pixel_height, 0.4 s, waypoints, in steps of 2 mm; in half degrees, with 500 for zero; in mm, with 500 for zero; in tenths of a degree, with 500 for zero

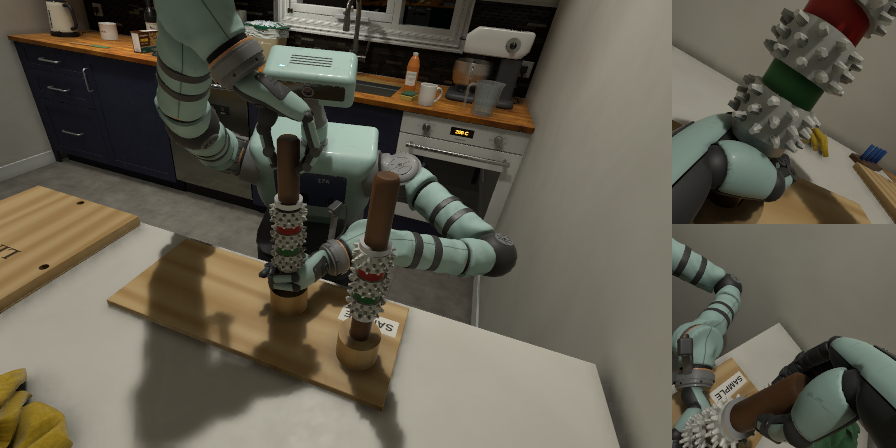R -48 197 448, 2 100 4, 98 -1 -17, 24, tips 13 22 104, 18 58 105, 3 58 105. L -92 404 462, -98 16 8, 8 0 100, 0, tips 18 -51 90, 19 -32 64, 5 -27 62. Base. Camera 1360, 5 54 84, 100 -8 0

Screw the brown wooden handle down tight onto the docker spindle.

R287161582501534502485t501515496i500488497m501494498 L260271478500500499500t504482484i499502498m500500498 B500500500
